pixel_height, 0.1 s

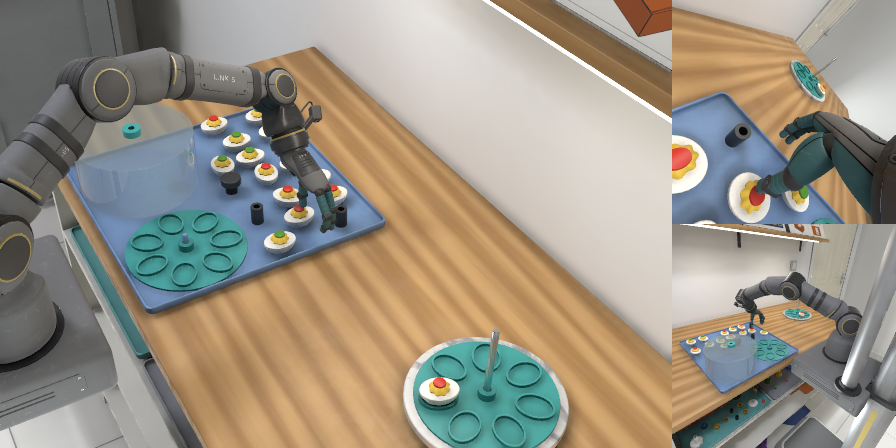R -32 967 1191, 0 100 0, 55 0 -84, 61, tips 12 2 105, 20 76 106, 6 76 106. Base. Camera 1021, 0 64 77, 100 0 0

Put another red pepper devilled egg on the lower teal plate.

R311208059502496497497t500502500i500499500m500497500 B500500500
